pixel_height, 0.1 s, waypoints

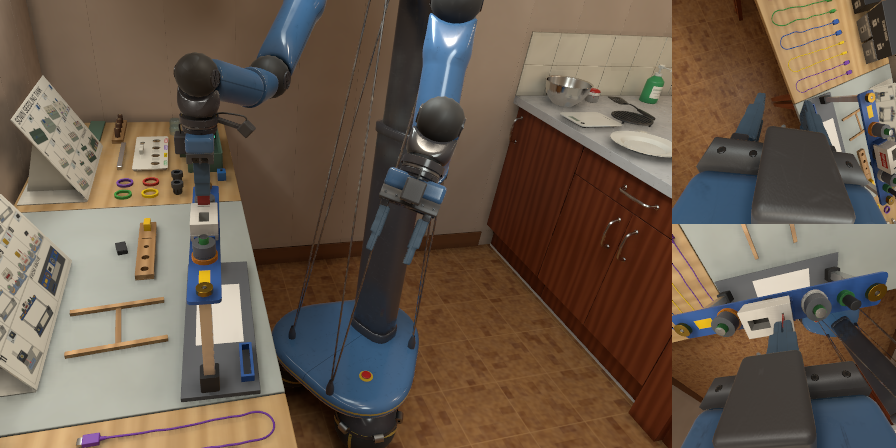R -223 485 899, -1 100 0, -19 0 98, 1. L 124 450 675, -30 81 -50, -94 -18 28, 51. Base. Camera 813, 4 52 85, 100 -8 0

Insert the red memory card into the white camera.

R202191321500499499499 L389249364500499499500 B500500500
